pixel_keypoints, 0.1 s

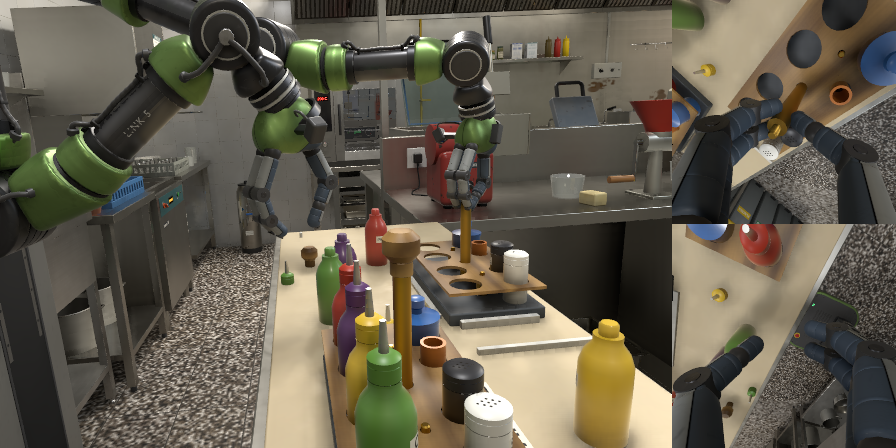R -52 -5 607, 5 97 23, -82 17 -55, 38, tips 0 -28 145, 12 27 147, -12 26 146. L 226 -39 821, -15 99 3, 72 9 69, 8, tips 0 14 144, 12 -10 146, -12 -12 145. Base. Camera 1238, -5 -97 -23

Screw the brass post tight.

R450350500476487500437498500t500500500i500500500m500500501 L649361472635466487624463508t500489496i500507497m500508497 B500500500
